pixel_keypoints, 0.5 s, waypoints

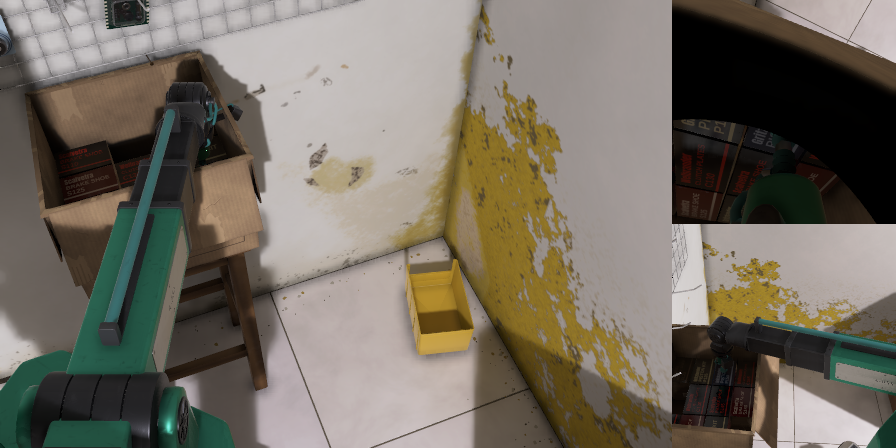R -263 -104 1577, 1 60 80, 83 44 -34, 40. Camera 2026, -1 -60 -80

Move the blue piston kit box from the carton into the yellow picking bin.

R360367509366426504373432513
